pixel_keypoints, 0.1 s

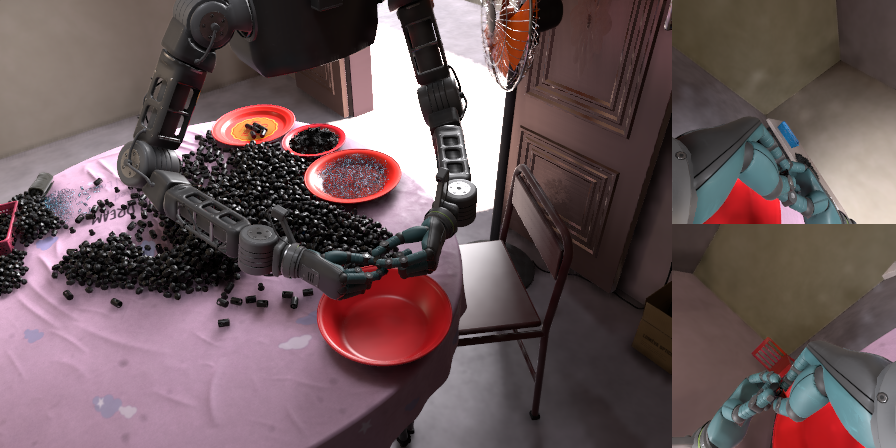R 75 76 985, 95 -10 30, 31 58 -75, 3, tips 15 35 124, 16 60 125, 7 45 65, -10 42 58. L 81 61 973, -96 26 -13, -27 -61 75, 3, tips 16 -32 124, 16 -57 125, 7 -44 68, -10 -41 61. Base. Camera 807, -9 -78 -62

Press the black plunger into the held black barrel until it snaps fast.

R476575500538557498542566502t501506498i501494498m500500500r500500499 L607525500542546498546555502t500496499i500504499m500500500r500500500
